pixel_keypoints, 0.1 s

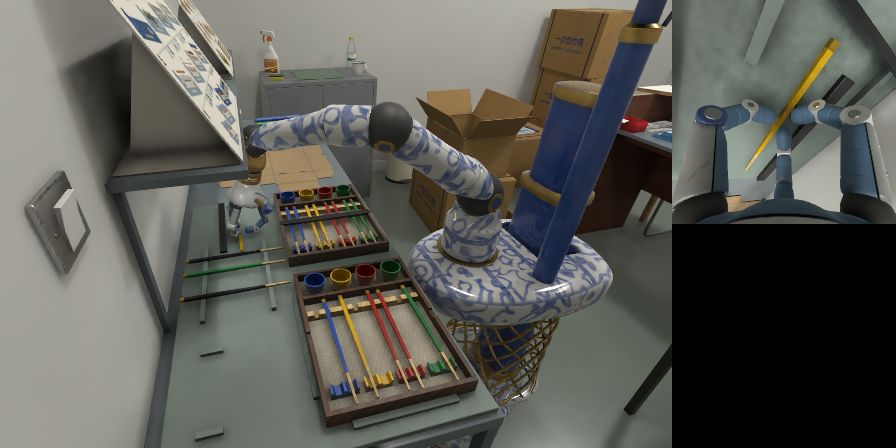R -254 19 978, -25 86 45, -93 -8 -35, 20, tips 0 -18 133, 15 9 132, -15 9 133. Base. Camera 569, 0 -84 -54

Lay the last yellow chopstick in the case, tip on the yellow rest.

R407451503408511503396511506t500500500i500500500m500500500 B500500500
